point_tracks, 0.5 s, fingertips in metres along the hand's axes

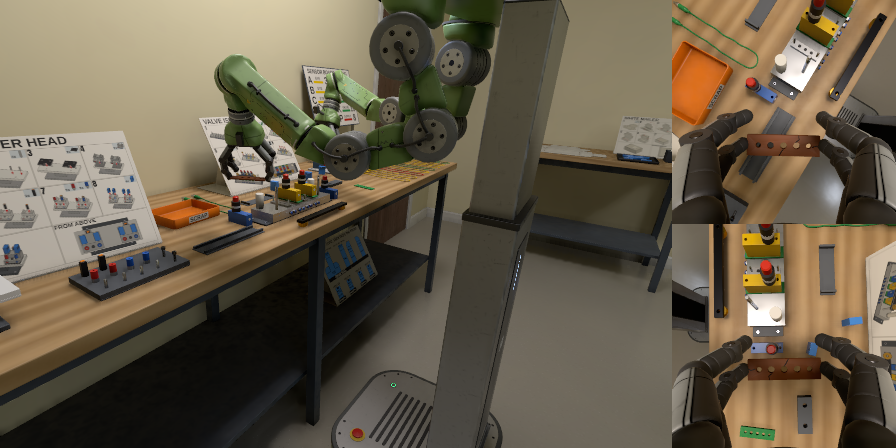R -58 -270 1414, -25 97 1, -84 -22 50, 70, tips 18 -43 147, 18 43 147, -18 50 146, -18 -50 146. L -225 -136 1017, -2 75 66, 100 6 -3, 70, tips 18 43 146, 18 -43 147, -18 -50 146, -18 50 146. Base. Camera 397, 4 -94 -34
0: (327.1, 117.1, 1.413)
1: (329.2, 150.5, 1.392)
2: (309.1, 147.6, 1.437)
3 thumb: (0.018, -0.043, 0.147)
4 index: (0.018, 0.043, 0.147)
5 middle: (-0.018, 0.050, 0.146)
6 ring: (-0.018, -0.050, 0.146)
10: (243.0, 129.6, 0.937)
11: (266.2, 172.1, 1.015)
12: (232.3, 170.2, 1.018)
13 thumb: (0.018, 0.043, 0.146)
14 index: (0.018, -0.043, 0.147)
15 middle: (-0.018, -0.050, 0.146)
16 ring: (-0.018, 0.050, 0.146)
base: (0.000, 0.000, 0.000)

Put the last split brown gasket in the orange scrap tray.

0: (325.6, 117.0, 1.409)
1: (327.9, 150.6, 1.388)
2: (307.8, 147.7, 1.433)
5 middle: (-0.018, 0.009, 0.138)
6 ring: (-0.018, -0.008, 0.138)
10: (240.2, 130.7, 0.934)
11: (264.0, 173.1, 1.012)
12: (229.9, 171.4, 1.016)
15 middle: (-0.018, -0.005, 0.137)
16 ring: (-0.018, 0.005, 0.137)
base: (0.046, 0.121, 0.000)
